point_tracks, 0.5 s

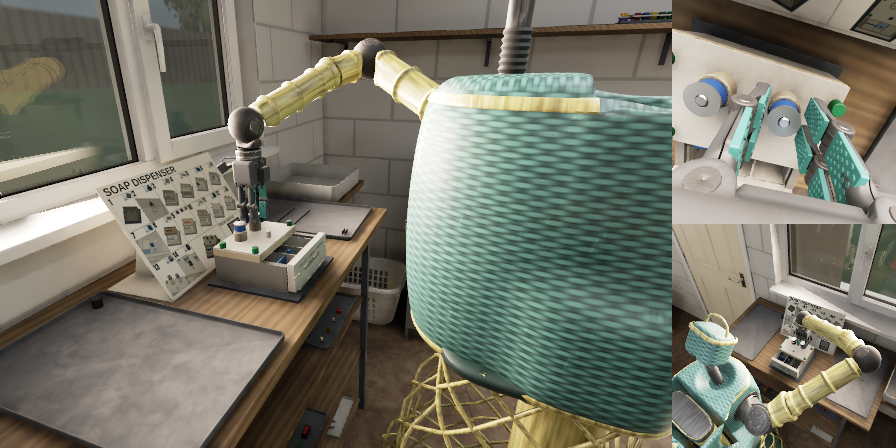R -219 -28 1030, 1 93 37, 33 -35 88, 36. Base. Camera 1397, -1 -93 -37
0: (249.2, 168.4, 0.986)
1: (247.5, 216.1, 1.005)
2: (258.4, 209.2, 1.055)
base: (0.000, 0.000, 0.000)

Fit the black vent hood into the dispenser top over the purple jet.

0: (245.8, 148.9, 0.966)
1: (244.2, 197.9, 0.985)
2: (255.5, 191.7, 1.035)
